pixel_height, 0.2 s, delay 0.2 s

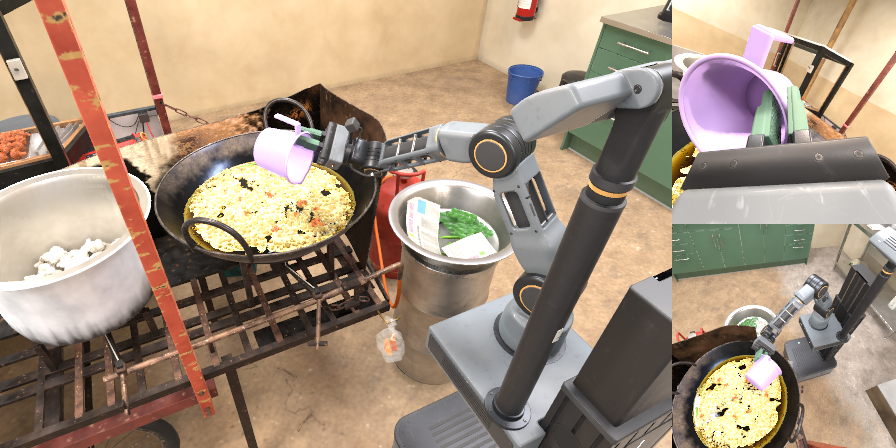R -86 539 967, -94 -33 3, 22 -55 81, 11. Camera 1064, -1 64 76, 100 1 0

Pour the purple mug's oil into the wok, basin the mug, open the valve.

R337144505461499460490
